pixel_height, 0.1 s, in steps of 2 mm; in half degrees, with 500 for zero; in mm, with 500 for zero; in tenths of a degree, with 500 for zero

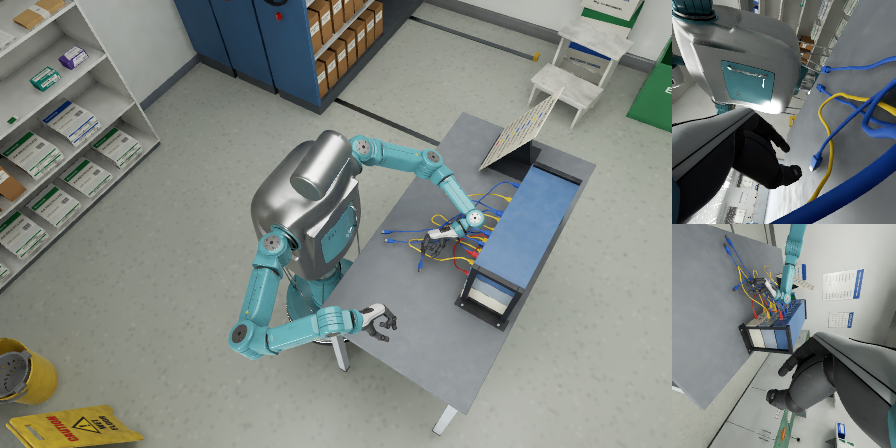R 40 1336 443, 54 76 -37, 57 -1 82, 14, tips 15 26 124, 15 68 126, 6 44 74. L 219 1654 856, -38 76 -53, 92 36 -14, 14, tips 16 -26 124, 16 -67 126, 6 -44 74. Base. Camera 2526, -7 85 52, 100 9 0

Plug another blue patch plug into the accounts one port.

R388331595t500500500i500500500m500500500 L427249448497489496501t500500500i500500500m500500500 B500500500
